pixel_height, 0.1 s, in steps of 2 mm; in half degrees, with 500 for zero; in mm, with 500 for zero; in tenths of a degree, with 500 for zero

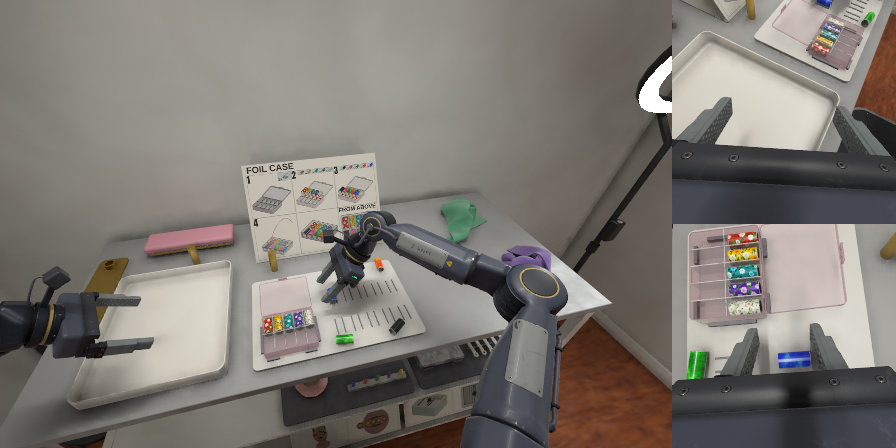R -30 588 490, -57 81 -14, -23 1 97, 54. L -389 501 335, 60 64 47, 62 0 -78, 110. Base. Camera 1416, 0 61 79, 100 0 0

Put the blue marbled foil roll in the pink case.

R330284412500500500500 B500500500
